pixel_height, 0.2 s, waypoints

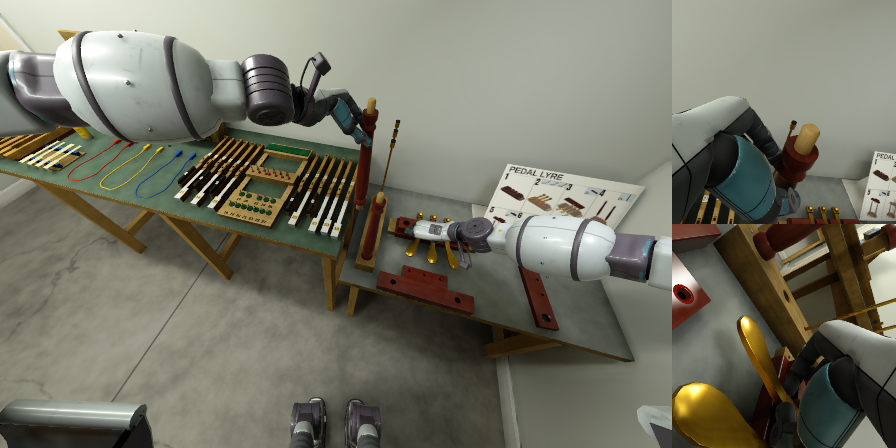R 329 748 497, 7 86 50, -95 -10 31, 2, tips 24 41 133, 27 72 136, 9 56 79. L 72 312 499, 73 68 -9, -11 -1 -99, 10, tips 22 -36 153, 23 -78 154, 9 -56 79. Base. Camera 789, 0 81 59, 100 0 0

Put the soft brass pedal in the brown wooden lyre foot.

R417234041500500501498t502514494i503484491m500500500 L365134478500500500490t504475492i504524491m500500500 B500500500
